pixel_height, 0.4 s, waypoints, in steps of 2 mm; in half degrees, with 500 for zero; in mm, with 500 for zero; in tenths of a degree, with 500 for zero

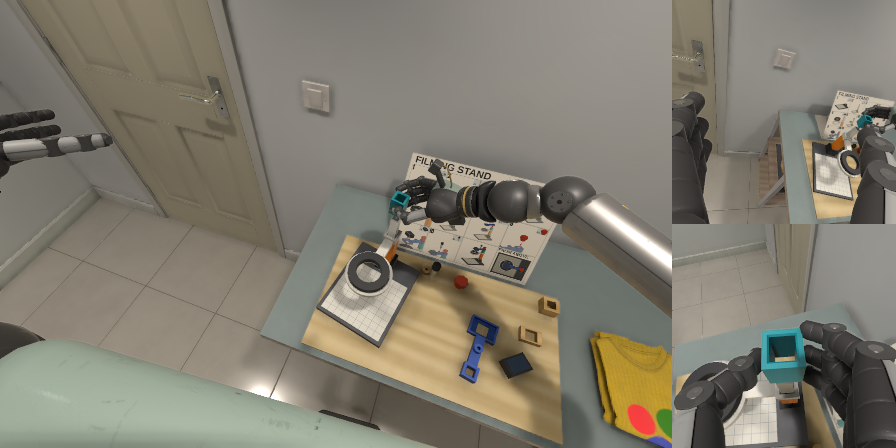R 150 555 470, -66 58 47, 56 -3 83, 27, tips 0 -23 144, 23 22 147, 0 22 147, -23 22 147. L -387 297 381, 51 36 78, 86 -23 -45, 126, tips 0 76 145, 23 -74 147, 0 -74 147, -23 -74 147. Base. Camera 1632, 0 80 60, 100 0 0

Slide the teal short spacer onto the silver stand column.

R399212522500499499485t500515495i500492498m500491498r500491497 L070134668500500500500 B500500500
